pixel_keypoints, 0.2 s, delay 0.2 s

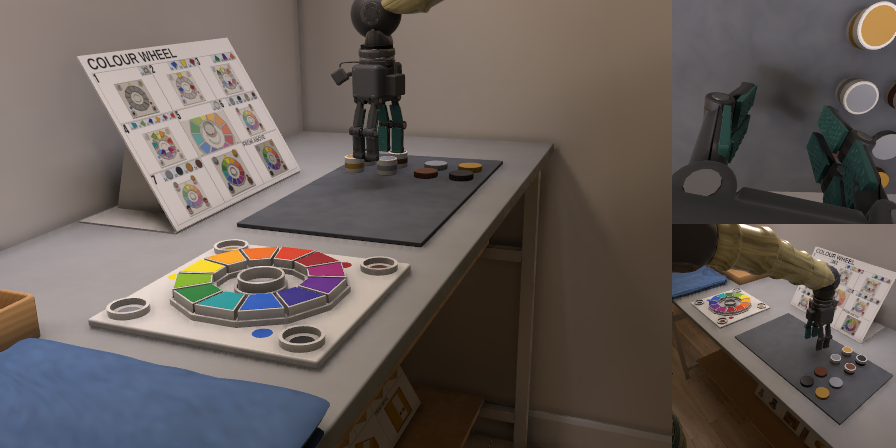R 76 -138 1322, 4 96 29, 63 -25 74, 63. Camera 343, -3 -95 -30

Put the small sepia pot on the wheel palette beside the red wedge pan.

R555273572543373573568362570
